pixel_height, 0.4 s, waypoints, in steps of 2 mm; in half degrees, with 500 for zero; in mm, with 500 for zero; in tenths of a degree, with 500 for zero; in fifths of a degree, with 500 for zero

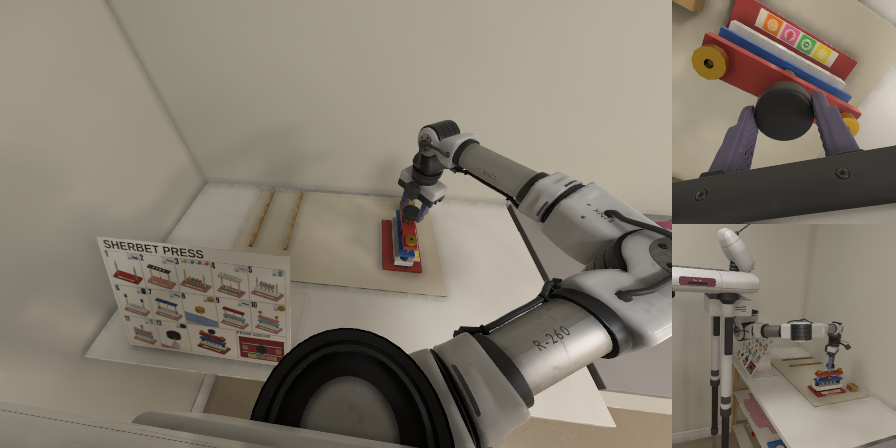R 215 484 454, 0 100 1, 57 0 -82, 48. Base. Head 7 50. Camera 1461, 0 76 64, 100 0 0

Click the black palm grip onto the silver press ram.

R411210491500500500490 B500500500
